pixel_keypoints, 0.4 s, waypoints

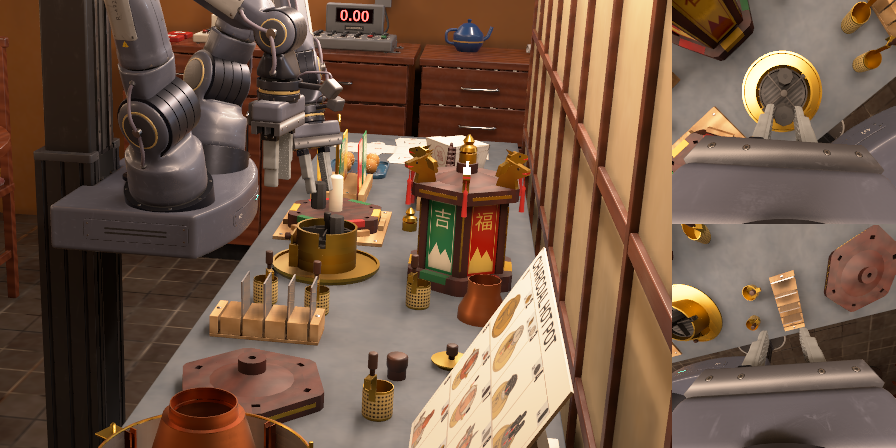R -91 -77 1624, -4 96 28, -31 26 -91, 44. L -32 -72 1984, 16 99 1, -80 14 -58, 28. Base. Camera 651, 4 -96 -28

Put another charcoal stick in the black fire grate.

R443312500448419500434432500 L472381506473475507490471505 B500500500
